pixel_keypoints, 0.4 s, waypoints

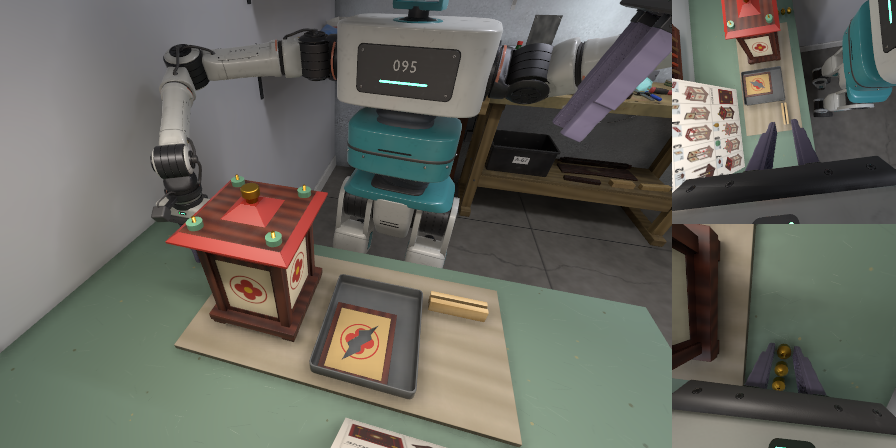R -312 82 757, -1 78 62, -97 -17 20, 34. L 296 -126 390, -31 69 65, 26 -60 76, 28. Base. Camera 552, 1 -78 -62

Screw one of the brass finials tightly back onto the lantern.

R358488498378550499364545496 L828188502727339500739359500 B500500500
